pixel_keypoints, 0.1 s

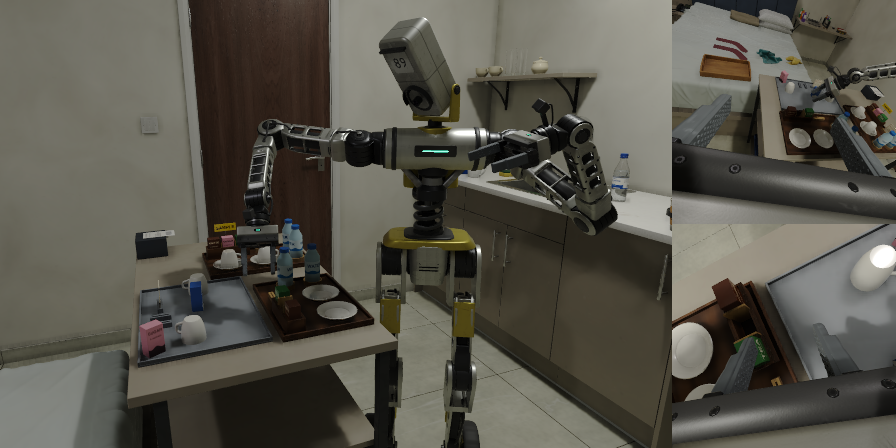R -206 124 1257, 8 93 -35, -99 4 -12, 62. L 327 -139 1028, -95 32 -3, -14 -33 93, 110. Base. Camera 587, -1 -96 -26

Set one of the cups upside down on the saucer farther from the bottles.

R409500520425562524391563531 L698379500
